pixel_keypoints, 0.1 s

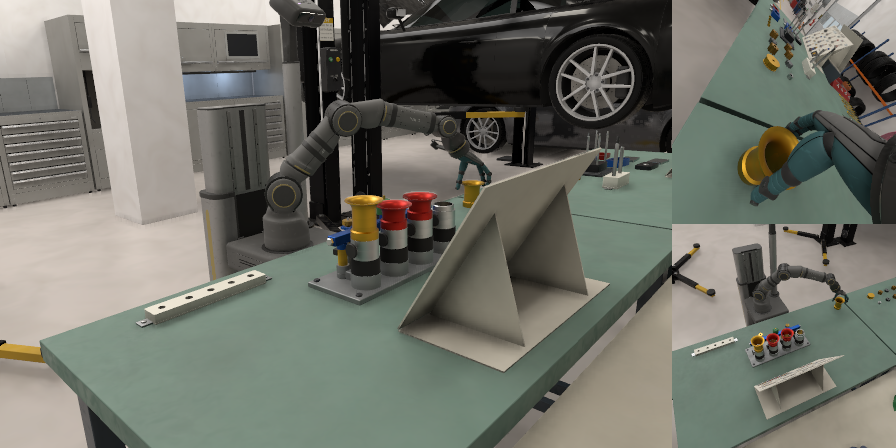R 423 -121 1637, 4 96 27, 96 -11 25, 81, tips 13 -9 104, 18 84 105, 3 87 105. Base. Camera 419, -4 -96 -28

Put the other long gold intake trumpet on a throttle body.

R635386501620446502646441501t500505500i500494500m500494500 B500500500
